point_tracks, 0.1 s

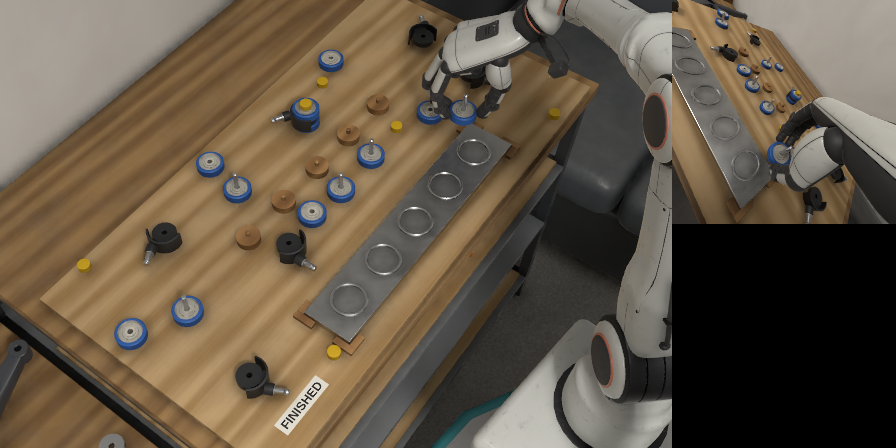R 226 -205 1479, 0 56 83, -99 -12 8, 42, tips 22 35 176, 34 98 178, 9 98 178, -14 60 80, -31 59 72. Base. Camera 1190, -1 -58 -82
0: (473.0, 57.0, 1.379)
1: (481.1, 108.2, 1.476)
2: (445.7, 104.3, 1.481)
3: (0.022, 0.035, 0.176)
4: (0.034, 0.098, 0.178)
5: (0.009, 0.098, 0.178)
6: (-0.014, 0.060, 0.080)
7: (-0.031, 0.059, 0.072)
base: (0.000, 0.000, 0.000)

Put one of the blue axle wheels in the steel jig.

0: (476.8, 68.1, 1.387)
1: (481.2, 118.7, 1.483)
2: (454.3, 116.7, 1.486)
3: (0.023, 0.048, 0.173)
4: (0.033, 0.091, 0.176)
5: (0.009, 0.091, 0.176)
6: (-0.014, 0.060, 0.079)
7: (-0.030, 0.059, 0.072)
